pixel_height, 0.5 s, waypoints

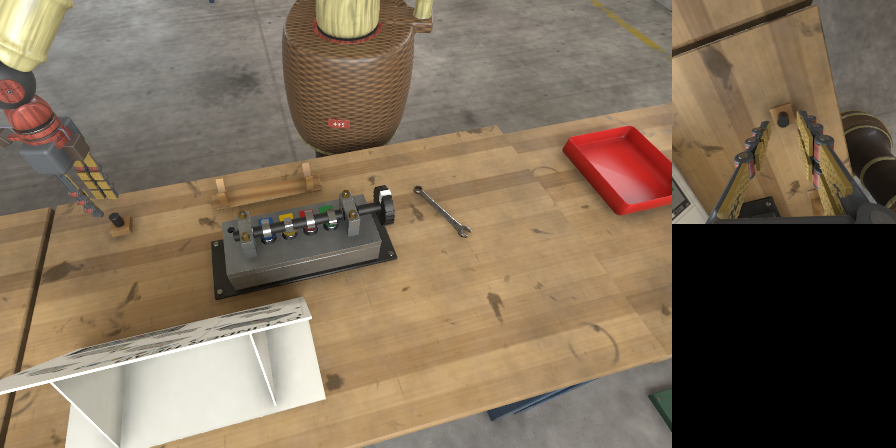R -489 607 494, 0 100 0, 2 0 100, 36. Base. Camera 705, -1 82 58, 100 1 0

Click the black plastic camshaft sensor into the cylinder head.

R112215047499499501500
